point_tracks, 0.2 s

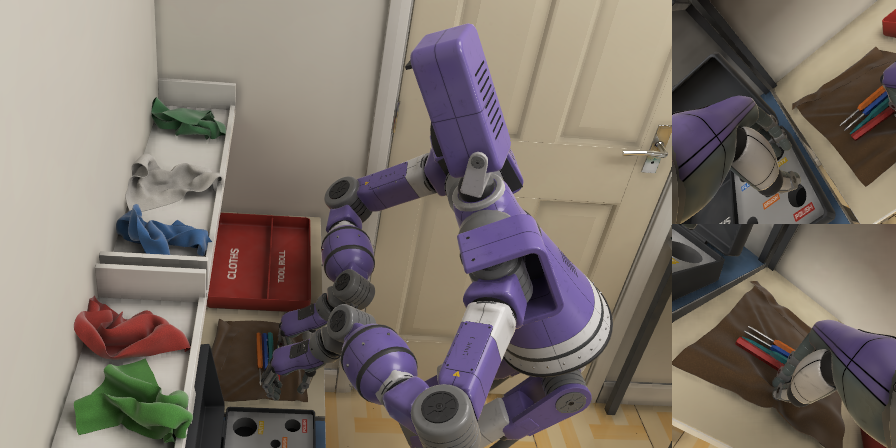R -95 292 1758, -16 80 59, -99 -11 -12, 0, tips 14 38 125, 20 49 125, 4 48 126, -13 47 122. L -92 322 1566, -9 80 59, 99 11 1, 30, tips 16 -24 125, 21 -69 125, 4 -69 125, -13 -70 122. Base. Camera 1305, 9 -80 -59
0: (299.2, 314.8, 1.688)
1: (296.6, 354.4, 1.760)
2: (287.7, 353.7, 1.757)
3: (0.014, 0.038, 0.125)
4: (0.020, 0.049, 0.125)
5: (0.004, 0.048, 0.126)
6: (-0.013, 0.047, 0.122)
10: (292.2, 342.5, 1.495)
11: (301.1, 386.9, 1.566)
12: (276.1, 384.2, 1.566)
13: (0.016, -0.024, 0.125)
14: (0.021, -0.069, 0.125)
15: (0.004, -0.069, 0.125)
16: (-0.013, -0.070, 0.122)
base: (0.000, 0.000, 0.000)

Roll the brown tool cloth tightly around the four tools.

0: (300.9, 316.2, 1.690)
1: (298.8, 355.6, 1.761)
2: (289.9, 354.9, 1.759)
3: (0.017, 0.059, 0.117)
4: (0.020, 0.038, 0.120)
5: (0.005, 0.041, 0.122)
10: (292.3, 342.4, 1.494)
11: (301.1, 386.8, 1.566)
12: (276.1, 384.1, 1.565)
13: (0.015, -0.024, 0.125)
14: (0.022, -0.069, 0.125)
